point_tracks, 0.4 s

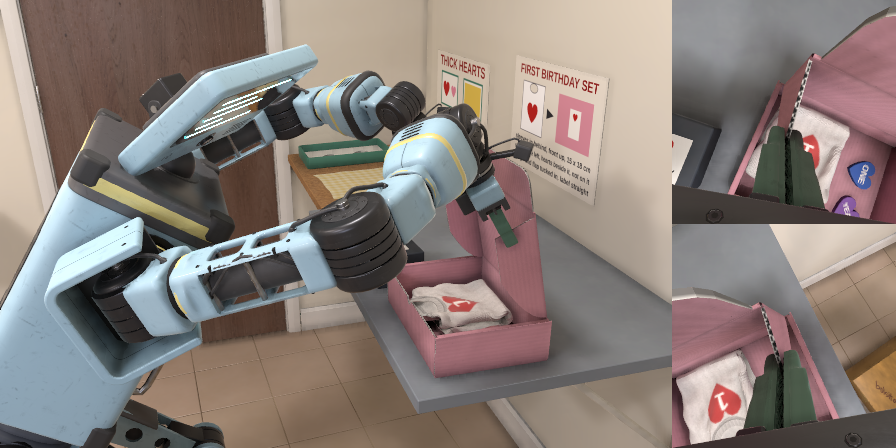R 283 22 1074, 51 79 35, 0 41 -91, 3. L 220 -62 1294, 49 73 47, 40 29 -87, 2. Base. Camera 672, -4 -93 -37
0: (475.8, 177.0, 1.032)
1: (505.9, 233.2, 1.084)
2: (509.1, 239.1, 1.063)
10: (420.1, 143.7, 1.237)
11: (449.1, 193.0, 1.284)
12: (443.0, 190.2, 1.304)
base: (0.000, 0.000, 0.000)

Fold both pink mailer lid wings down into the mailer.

0: (467.2, 182.9, 1.032)
1: (501.0, 236.2, 1.085)
2: (504.4, 242.8, 1.063)
10: (413.3, 148.3, 1.238)
11: (445.3, 195.8, 1.284)
12: (439.0, 193.0, 1.304)
